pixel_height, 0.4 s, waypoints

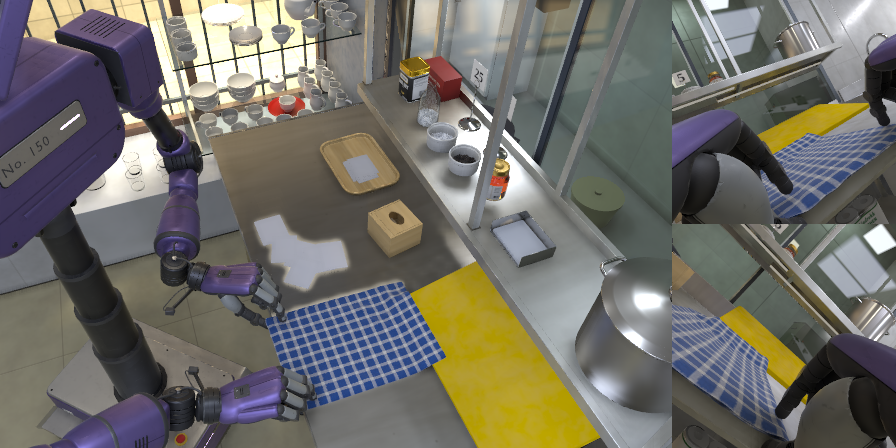R -113 1465 709, 63 77 8, 74 -63 22, 17, tips 26 52 217, 28 115 220, 9 76 129, -18 70 115, -37 68 104. L -212 1461 977, 61 76 -24, -78 63 2, 19, tips 27 -50 218, 29 -115 220, 9 -76 129, -18 -70 116, -37 -68 104. Camera 1476, -1 73 69, 100 1 0

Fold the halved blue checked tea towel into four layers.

R299401015500500500491t500507500i499492500m501500500r500500500l501500501 L270318017500500500486t500488498i499511498m502500496r501499496l500499497
